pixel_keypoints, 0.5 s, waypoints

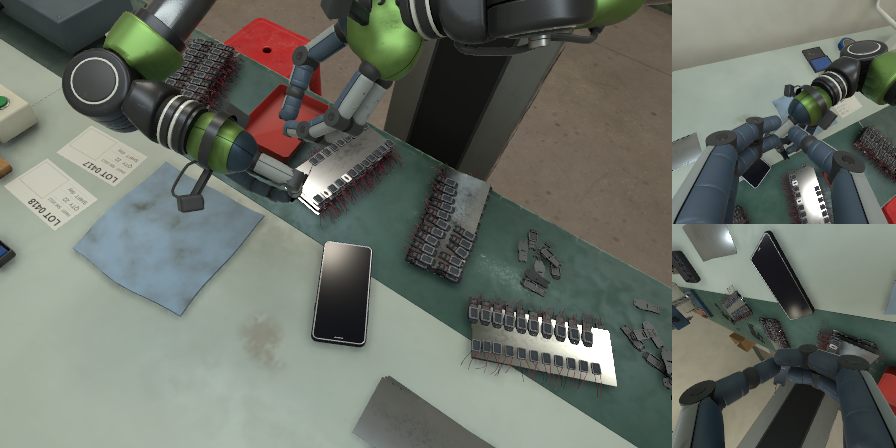R -52 -39 592, 67 42 62, -62 -15 77, 0, tips 0 -12 129, 12 0 126, -12 11 130. L -37 -105 461, -68 58 44, -44 -81 38, 7, tips 0 13 146, 12 -11 146, -12 -12 146. Camera 621, 9 -54 -84

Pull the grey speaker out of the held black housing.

R350379460450447418447442418t500508495i500500500m500487492 L550201500457328498467353502t500500500i500500500m500500500
